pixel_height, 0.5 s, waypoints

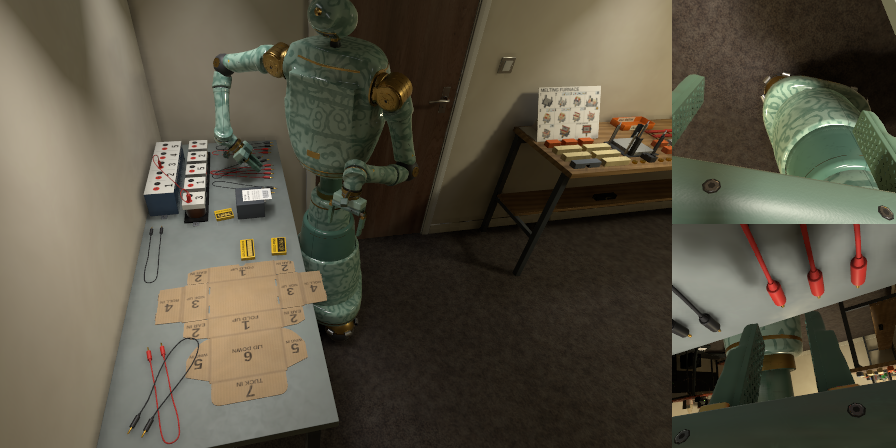R -296 979 1571, 69 72 -4, 5 0 100, 32. L 84 915 1100, -11 98 -16, -85 -1 53, 110. Base. Camera 1036, 4 64 77, 100 -6 0

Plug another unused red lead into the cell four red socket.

R260167051499500497500 L343225121 B500500500
